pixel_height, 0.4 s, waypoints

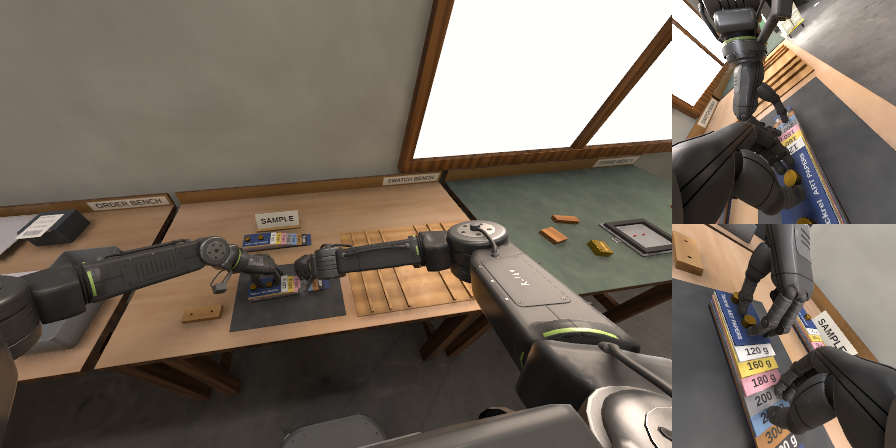R -93 598 365, -2 100 1, -68 -2 73, 15, tips 13 26 105, 18 53 105, 3 53 105, -11 54 102, -23 55 92. L -195 582 344, 1 100 1, -94 1 -33, 22, tips 15 -21 105, 20 -56 105, 5 -55 105, -9 -35 48, -18 -34 44. Base. Camera 627, 0 70 71, 100 0 0

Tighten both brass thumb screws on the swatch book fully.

R305280023499500498505t500501499i500510502m500502501r500500500l500500500 L268280052500500500507t498502500i500495500m501496500r500500506l500502503 B500500500
